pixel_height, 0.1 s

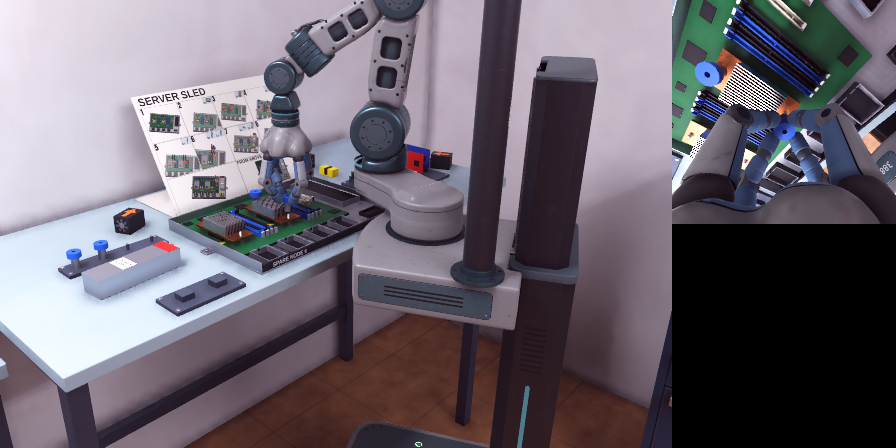R -109 504 1356, -1 100 0, 60 0 -80, 22, tips 0 -19 158, 20 0 157, 0 22 158, -21 0 157. Base. Camera 584, 0 39 92, 100 0 0

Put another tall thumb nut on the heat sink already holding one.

R286195076500499500485t500510495i485501493m500483492r514501493 B500500500
